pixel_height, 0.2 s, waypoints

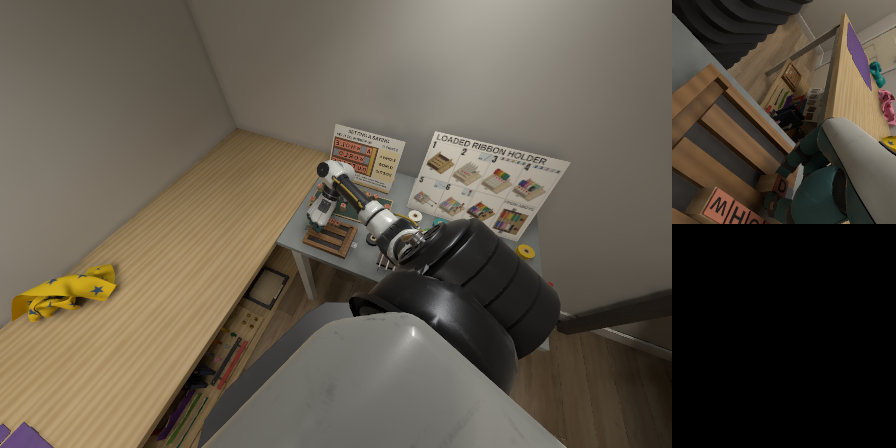R -62 697 463, -25 96 11, -42 -1 -91, 7, tips 16 31 124, 16 60 125, 7 45 63, -10 43 56, -22 42 51. Base. Head -44 55. Camera 737, 0 82 57, 100 0 0

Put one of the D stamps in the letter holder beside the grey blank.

R319226040500500500499t500499500i500501500m500500501r500499500l500500500 B500500500 E501500
